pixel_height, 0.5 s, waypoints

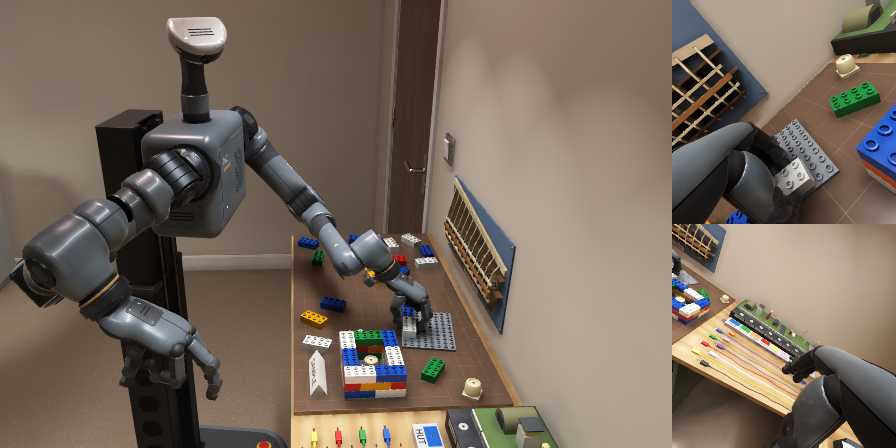R -215 503 618, 0 100 0, 100 0 -8, 96, tips 17 -13 122, 29 106 123, 6 107 125, -13 40 67. L 194 784 1187, 1 100 -1, -99 1 13, 28, tips 17 -24 124, 26 -69 124, 6 -68 125, -13 -42 58. Base. Camera 825, 1 40 92, 100 -2 0

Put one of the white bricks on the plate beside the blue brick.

R170380322t500500500r500500500 L408325036500501501497t501500500i500501500m500501500r500501501 B500500500
